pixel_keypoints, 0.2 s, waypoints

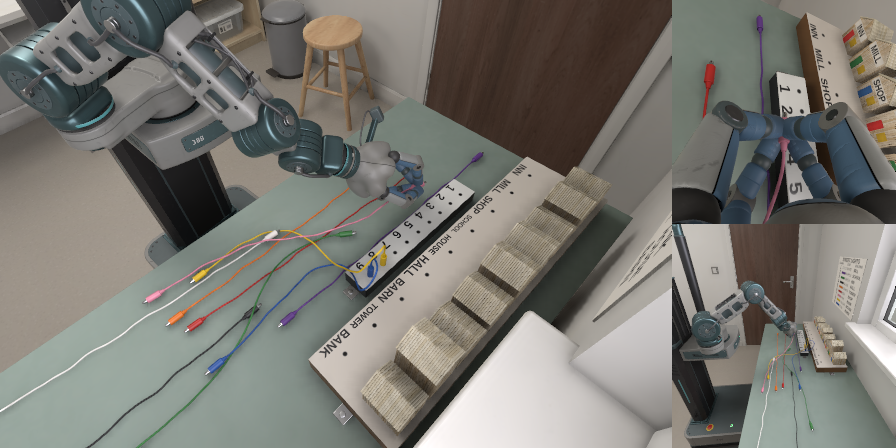R 156 -81 782, 82 17 55, 16 85 -50, 7, tips 0 -10 152, 8 0 152, 0 16 155, -16 0 156. Camera 1404, -5 -60 -80

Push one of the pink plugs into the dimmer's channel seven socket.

R530417500575432498578444502t500506497i488500492m500481488r521500487
